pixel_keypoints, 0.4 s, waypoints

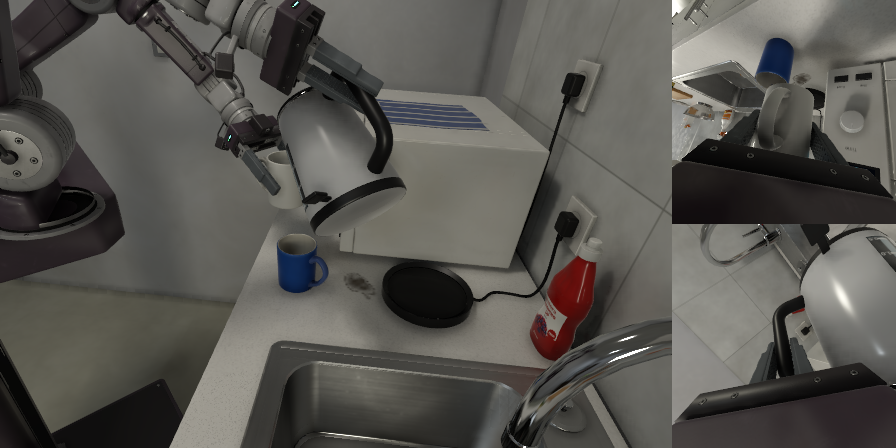R 43 -177 522, 86 49 10, -36 46 81, 23. L -91 -86 758, 61 78 -15, 63 -36 69, 78. Camera 1421, 6 -86 -50

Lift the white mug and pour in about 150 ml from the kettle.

R444232530524282533519300495 L419366500468424496437443505
